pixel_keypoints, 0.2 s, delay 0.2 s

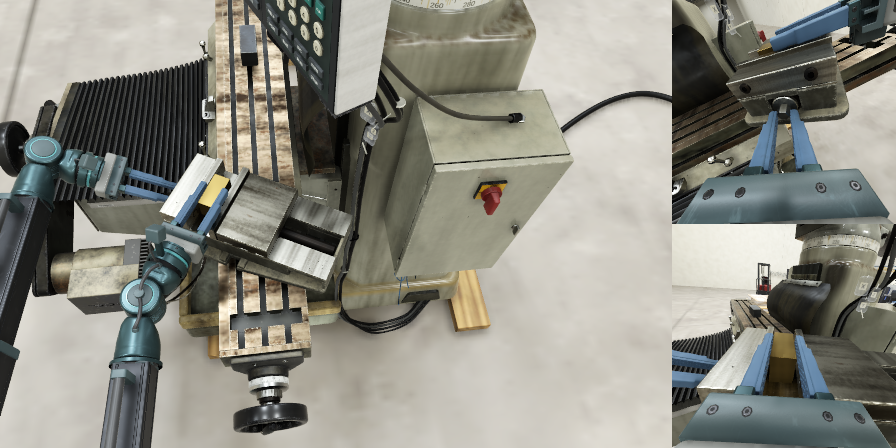R -232 -60 935, 34 -79 51, 94 32 -13, 32. L -331 -62 1014, 92 26 30, -18 95 -27, 18. Camera 898, 5 -49 -87

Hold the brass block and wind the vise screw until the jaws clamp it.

R344528499372449497381453501 L275428499337459509339446489
